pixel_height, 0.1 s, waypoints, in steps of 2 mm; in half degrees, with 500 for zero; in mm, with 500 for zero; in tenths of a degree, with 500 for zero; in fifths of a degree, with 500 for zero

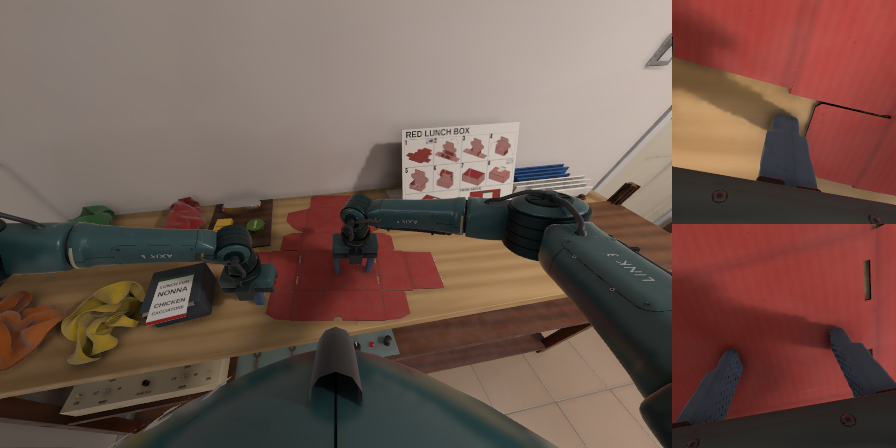R 46 525 370, 0 100 0, 100 0 1, 76. L -193 528 278, 0 100 1, 100 0 1, 0. Base. Head 0 44. Camera 1340, 0 69 72, 100 0 0

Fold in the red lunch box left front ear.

R351270401500501500499 L264298405500500500500 B500500500 E502496
